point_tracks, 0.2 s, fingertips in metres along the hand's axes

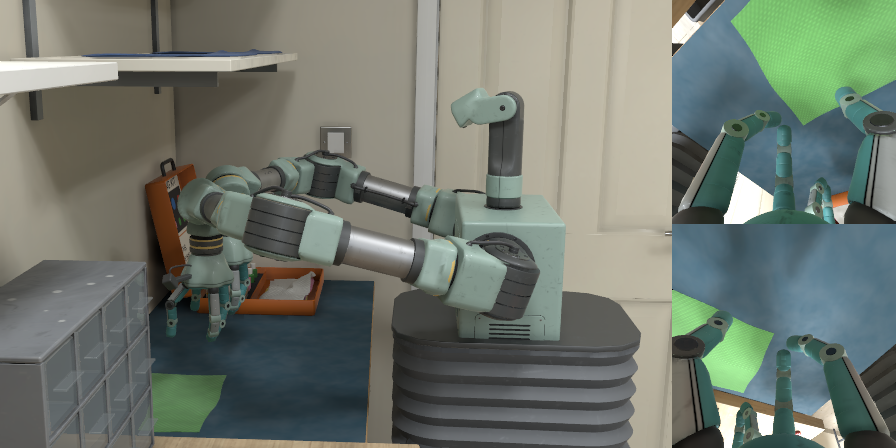R -213 164 1686, -1 98 22, 99 3 -11, 47, tips 0 -71 147, 10 6 147, -10 5 146. L -232 196 1534, 0 98 21, -99 -3 11, 47, tips 0 70 147, 10 -6 147, -10 -5 147. Base. Camera 643, 0 -98 -21
0: (227.4, 246.5, 1.660)
1: (212.4, 303.9, 1.690)
2: (245.0, 305.3, 1.683)
3 thumb: (0.000, -0.071, 0.147)
4 index: (0.010, 0.006, 0.147)
5 middle: (-0.010, 0.005, 0.146)
10: (206.0, 266.9, 1.509)
11: (190.2, 329.7, 1.538)
12: (225.9, 331.2, 1.531)
13 thumb: (0.000, 0.070, 0.147)
14 index: (0.010, -0.006, 0.147)
15 middle: (-0.010, -0.005, 0.147)
base: (0.000, 0.000, 0.000)

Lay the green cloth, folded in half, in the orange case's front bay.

0: (228.2, 245.9, 1.663)
1: (213.1, 303.2, 1.693)
2: (245.7, 304.7, 1.685)
3 thumb: (0.000, -0.070, 0.147)
10: (207.2, 266.0, 1.511)
11: (191.3, 328.7, 1.540)
12: (227.0, 330.3, 1.533)
13 thumb: (0.000, 0.071, 0.147)
base: (0.002, 0.016, 0.072)
